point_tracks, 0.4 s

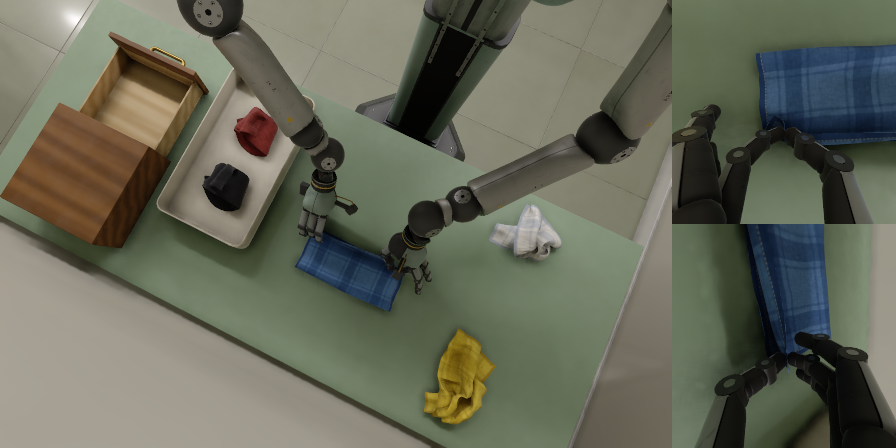R -50 15 986, -13 72 68, -41 58 -70, 0, tips 0 -6 142, 23 21 147, 0 11 144, -23 21 147. L 155 114 968, -14 53 83, -86 -49 17, 0, tips 0 10 145, 23 -78 145, 0 -6 148, -23 -87 141. Base. Camera 1783, 0 -14 -99
0: (321.0, 193.4, 0.905)
1: (317.7, 226.4, 0.994)
2: (314.4, 230.9, 0.979)
3: (0.000, -0.006, 0.142)
4: (0.023, 0.021, 0.147)
5: (0.000, 0.011, 0.144)
6: (-0.023, 0.021, 0.147)
10: (408.7, 244.5, 0.868)
11: (391.1, 264.9, 0.970)
12: (397.9, 268.9, 0.966)
13: (0.000, 0.010, 0.145)
14: (0.023, -0.078, 0.145)
15: (0.000, -0.006, 0.148)
16: (-0.023, -0.087, 0.141)
base: (0.000, 0.000, 0.000)

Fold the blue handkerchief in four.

0: (320.6, 193.0, 0.906)
1: (317.3, 226.0, 0.994)
2: (314.0, 230.5, 0.980)
3: (0.000, 0.004, 0.138)
4: (0.023, 0.022, 0.147)
5: (0.000, -0.004, 0.137)
10: (408.7, 244.5, 0.868)
11: (391.0, 265.0, 0.970)
12: (397.8, 268.9, 0.967)
13: (0.000, -0.017, 0.129)
14: (0.023, -0.077, 0.145)
15: (0.000, 0.036, 0.117)
16: (-0.023, -0.088, 0.140)
